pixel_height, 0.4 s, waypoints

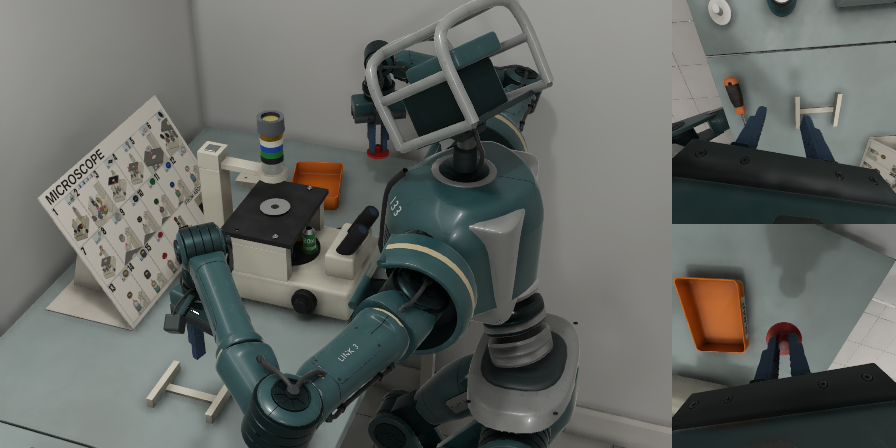R 78 1035 1814, 0 100 2, 98 -1 19, 14. L -201 984 1081, -1 100 0, -80 0 60, 48. Base. Camera 1161, -1 56 83, 100 1 0

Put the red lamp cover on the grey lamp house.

R332117223499467500486 L212356176 B500500500
